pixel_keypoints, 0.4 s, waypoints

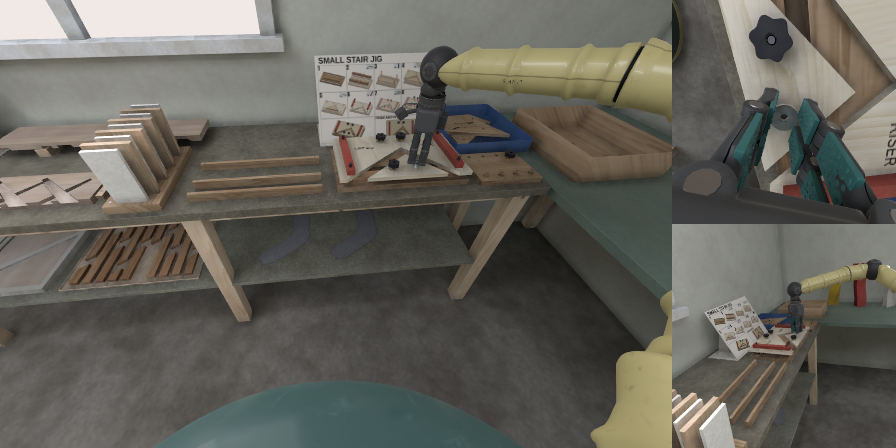R 241 -200 785, 1 70 71, 32 -67 66, 23. Base. Head -2 45. Camera 494, 0 -71 -71

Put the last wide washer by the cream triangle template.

R589346516579409518580400510 B500500500
